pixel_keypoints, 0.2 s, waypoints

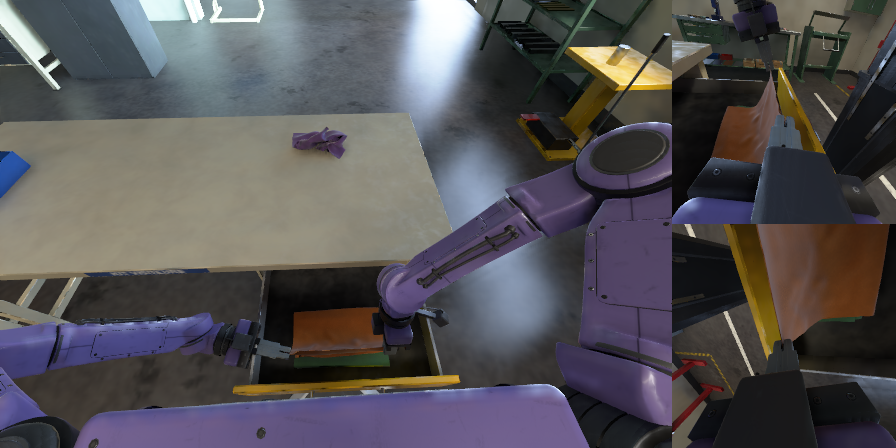R 124 287 597, 1 81 58, -4 -58 81, 2. L -119 300 598, 97 25 5, -18 83 -52, 2. Base. Head -3 54. Camera 1476, 0 -58 -81

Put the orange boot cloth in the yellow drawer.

R557637526551687528550677518 L398680498449696523450686519 B500500500
